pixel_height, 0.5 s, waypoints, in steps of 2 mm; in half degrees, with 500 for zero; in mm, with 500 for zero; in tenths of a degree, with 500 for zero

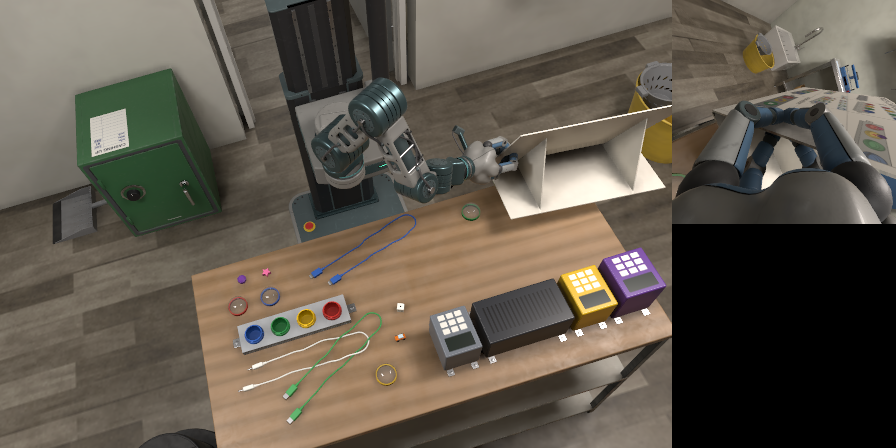R 310 1235 952, 76 40 50, 62 -26 -74, 4, tips 0 -10 156, 9 0 157, 0 13 156, -11 0 155. Base. Camera 2186, -10 84 53, 99 12 0

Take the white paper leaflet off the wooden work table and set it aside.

R534104474500500498496t501525483i459499463m503462469r533499475 B500500500
